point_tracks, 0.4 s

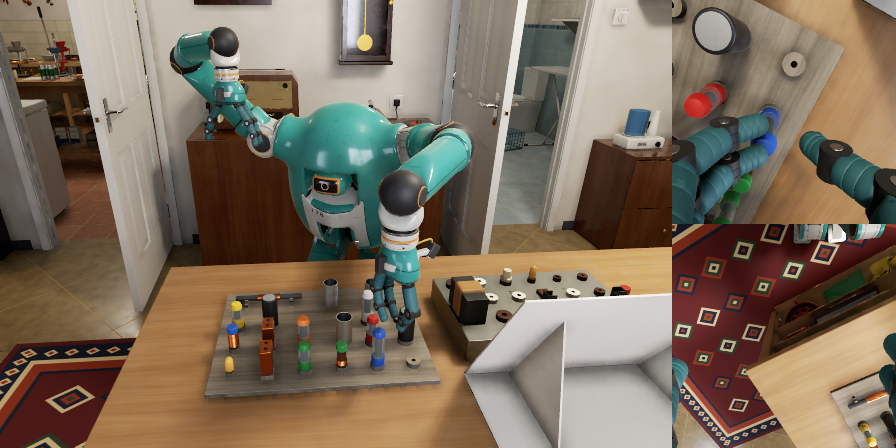R -273 -228 1211, 0 91 41, 94 14 -31, 126, tips 0 -75 146, 12 74 147, -12 74 147. L 104 164 807, 1 91 42, 45 37 -81, 20, tips 0 19 145, 12 -18 147, -12 -18 147. Base. Camera 610, 0 -91 -41
0: (227.2, 90.0, 1.161)
1: (208.0, 134.5, 1.233)
2: (256.2, 139.1, 1.188)
3: (0.000, -0.075, 0.146)
4: (0.012, 0.074, 0.147)
5: (-0.012, 0.074, 0.147)
10: (397.7, 256.6, 0.757)
11: (400.7, 322.7, 0.790)
12: (387.8, 310.4, 0.823)
13: (0.000, 0.019, 0.145)
14: (0.012, -0.018, 0.147)
15: (-0.012, -0.018, 0.147)
base: (0.000, 0.000, 0.000)

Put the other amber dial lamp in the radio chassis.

10: (397.8, 256.4, 0.756)
11: (400.8, 322.7, 0.790)
12: (388.0, 310.3, 0.823)
14: (0.012, -0.017, 0.146)
base: (0.005, -0.009, -0.006)
